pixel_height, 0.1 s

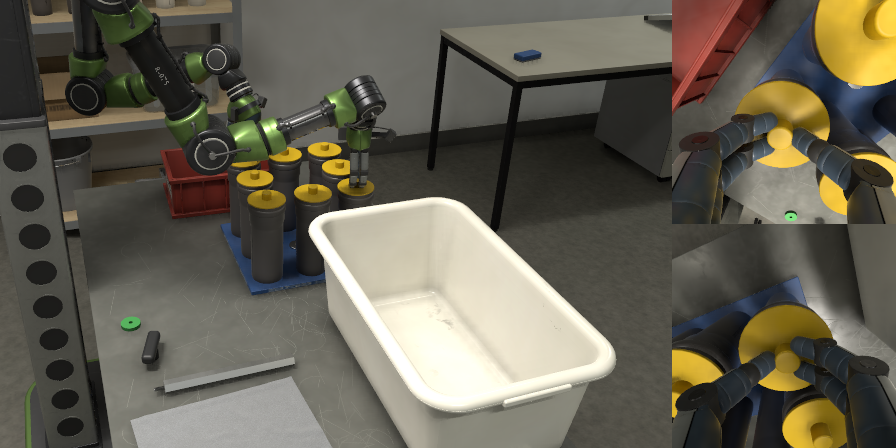R 77 799 1584, 0 100 -2, 8 -2 -100, 11, tips 0 -14 145, 12 14 146, -12 14 146. L -197 800 1706, -3 100 3, 81 4 -58, 10, tips 0 14 144, 12 -14 146, -12 -14 146. Base. Camera 1038, 2 50 86, 100 -4 0

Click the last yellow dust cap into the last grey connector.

R355181233500500500489t500511496i500491497m500489496 L243155232500500500490t500482492i500518492m500516493 B500500500
